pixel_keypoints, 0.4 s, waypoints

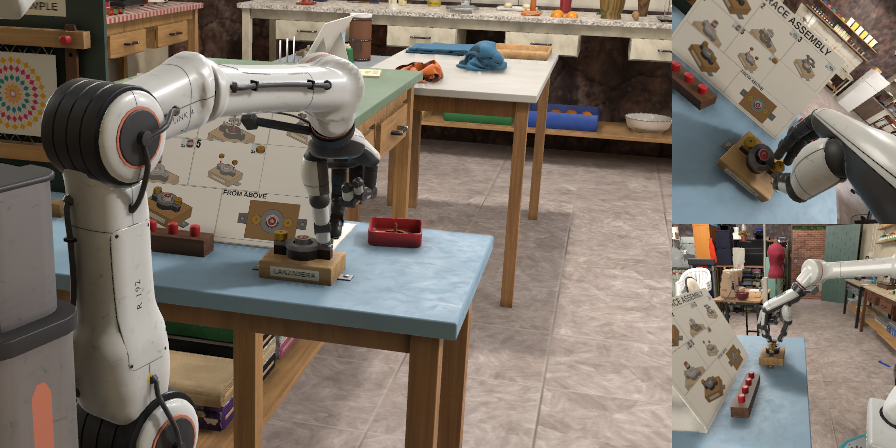R -16 10 1565, -1 94 33, 15 -33 93, 20, tips 21 45 177, 33 86 178, 9 88 178, -14 57 94, -30 56 84. Base. Camera 1334, 3 -96 -29

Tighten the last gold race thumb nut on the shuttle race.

R493396500494513499486499501t500500500i500501500m500500501r500500500l500500500 B500500500
